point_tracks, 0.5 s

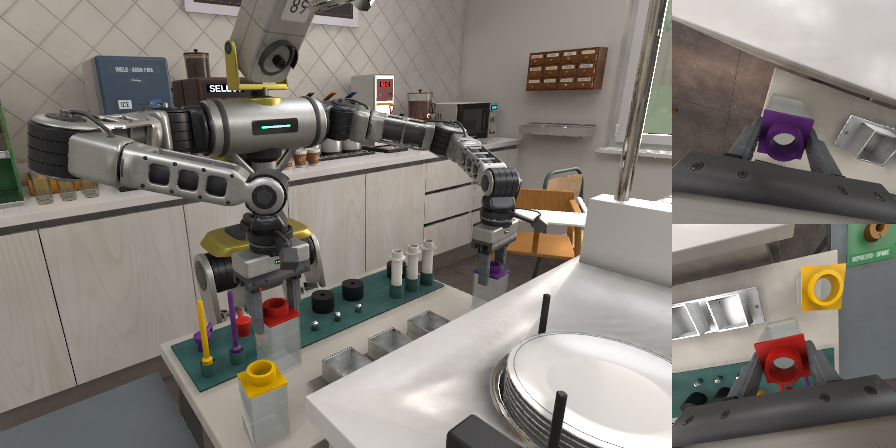R -96 151 666, 3 95 30, -77 21 -60, 56. L 344 113 916, 2 95 30, -74 22 -64, 56. Base. Camera 1279, -2 -95 -30
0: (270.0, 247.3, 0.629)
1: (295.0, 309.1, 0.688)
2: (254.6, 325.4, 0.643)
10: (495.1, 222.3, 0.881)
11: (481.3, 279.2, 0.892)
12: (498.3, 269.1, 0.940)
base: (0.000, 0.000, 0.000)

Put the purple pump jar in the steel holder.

0: (332.9, 233.0, 0.635)
1: (351.3, 296.4, 0.691)
2: (317.3, 309.8, 0.651)
10: (481.9, 206.0, 0.838)
11: (468.1, 265.5, 0.852)
12: (486.0, 256.7, 0.895)
